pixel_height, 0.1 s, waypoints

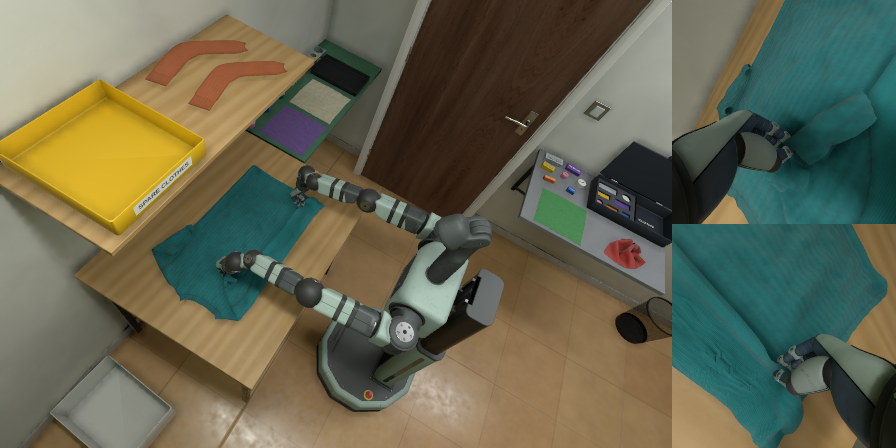R 134 1408 963, 49 83 -27, -73 56 41, 0, tips 12 40 102, 18 48 105, 3 47 105, -10 43 102. L -126 1396 611, 18 97 -15, 73 -24 -64, 0, tips 10 -41 101, 18 -49 105, 3 -49 105, -10 -43 102. Base. Camera 1429, 17 83 53, 98 -20 0

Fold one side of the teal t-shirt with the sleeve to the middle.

R302205021500499501505t502486502i499507500m501510501r499515500 L230272033500500500505t502515502i500494499m500491500r499485501 B500500500
